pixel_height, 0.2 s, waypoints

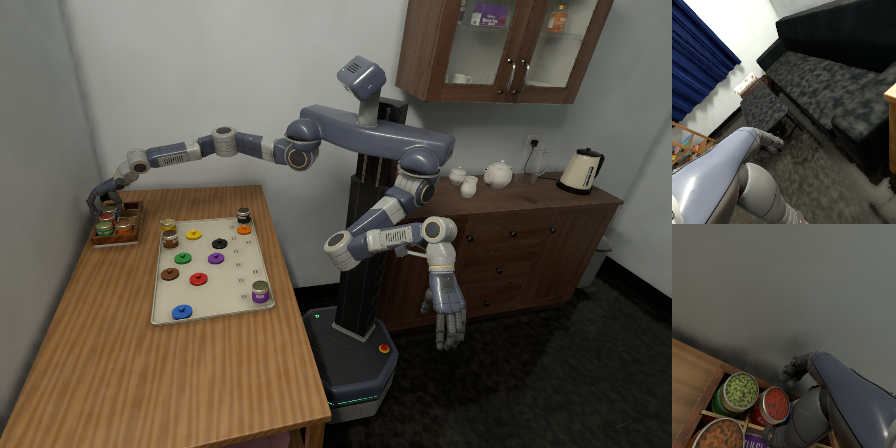R -757 727 1204, -11 99 0, -99 -11 -11, 60, tips 15 7 125, 24 82 125, 6 82 126, -10 42 57, -22 41 52. L 298 671 685, 0 100 0, -18 0 98, 96, tips 15 12 123, 21 -106 124, 4 -106 125, -13 -107 122, -28 -104 102. Base. Camera 817, 4 50 86, 100 -9 0

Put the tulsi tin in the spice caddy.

R112211100500495499506t500499500i500504500m500505500r500498505l501498505 L432325146500500500500 B500500500
